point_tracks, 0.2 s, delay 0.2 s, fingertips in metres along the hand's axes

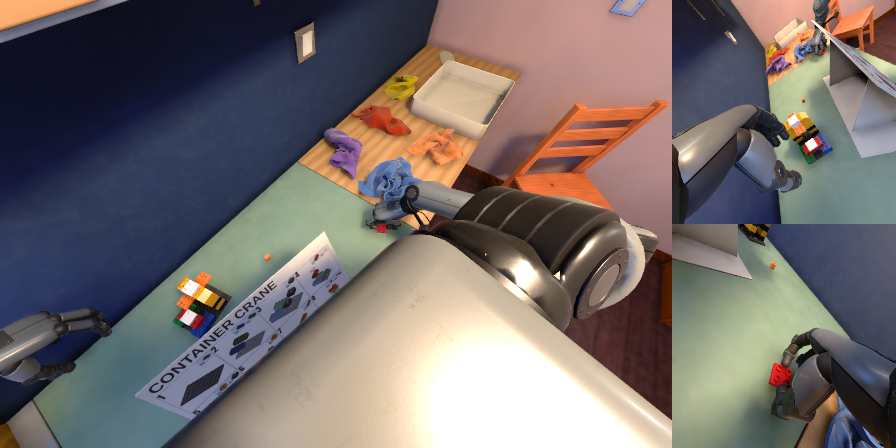R 157 11 839, -1 50 87, -98 -17 8, 14, tips 17 25 107, 26 67 109, 6 44 68, -13 40 60. L -455 222 435, 3 51 86, -44 78 -45, 50, tips 17 -13 124, 27 -80 124, 6 -80 125, -13 -40 67. Base. Camera 737, 0 -51 -86
0: (387.1, 207.1, 0.735)
1: (385.1, 227.0, 0.838)
2: (375.4, 225.3, 0.841)
3 thumb: (0.017, 0.025, 0.107)
4 index: (0.026, 0.067, 0.109)
5 middle: (0.006, 0.044, 0.068)
6 ring: (-0.013, 0.040, 0.060)
10: (1.2, 340.2, 0.332)
11: (63.7, 367.1, 0.419)
12: (99.4, 327.6, 0.451)
13 thumb: (0.017, -0.013, 0.124)
14 index: (0.027, -0.080, 0.124)
15 middle: (0.006, -0.080, 0.125)
16 ring: (-0.013, -0.040, 0.067)
base: (0.000, 0.000, 0.000)

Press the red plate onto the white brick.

0: (387.4, 205.3, 0.727)
1: (384.9, 225.5, 0.830)
2: (376.1, 224.0, 0.833)
3 thumb: (0.017, 0.025, 0.106)
4 index: (0.025, 0.062, 0.107)
5 middle: (0.006, 0.045, 0.065)
6 ring: (-0.013, 0.042, 0.058)
10: (1.2, 340.1, 0.332)
11: (63.7, 367.0, 0.419)
12: (99.4, 327.5, 0.451)
13 thumb: (0.017, -0.013, 0.123)
16 ring: (-0.013, -0.040, 0.066)
